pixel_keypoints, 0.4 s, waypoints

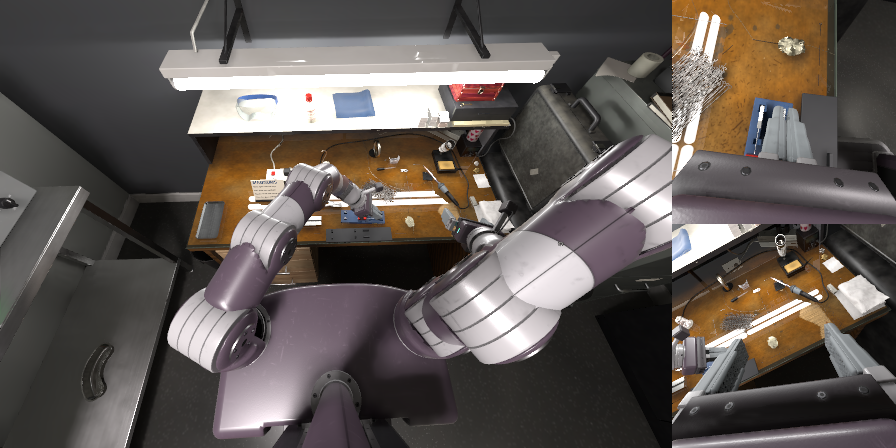R 354 -13 684, 15 -39 91, 96 26 -4, 94. L 160 -35 954, 64 38 67, -3 88 -47, 5. Base. Camera 875, 0 -47 -88

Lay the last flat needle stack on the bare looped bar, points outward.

R643520501 L522466503540491500540480505 B500500500
